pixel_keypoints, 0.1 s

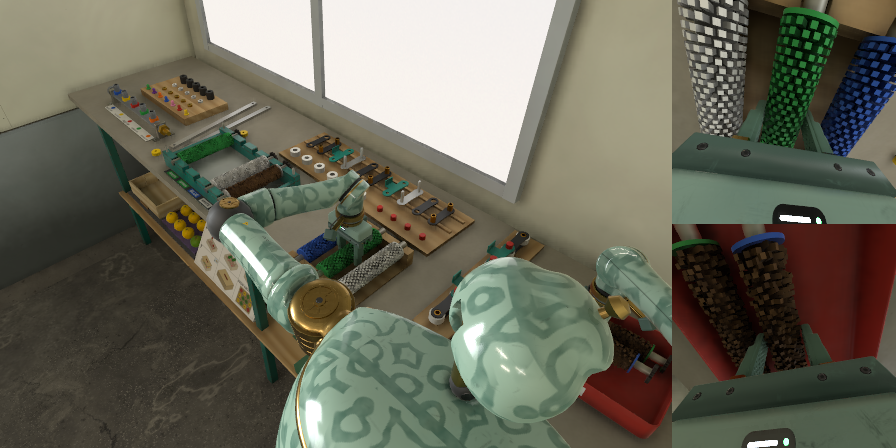R 536 238 996, 2 76 65, -71 47 -53, 47. L 36 80 1204, 2 76 65, -68 -47 56, 47. Base. Camera 888, -2 -75 -66

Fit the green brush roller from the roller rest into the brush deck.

R765614508750657503740678512 L513489496506535492519549500 B500500500
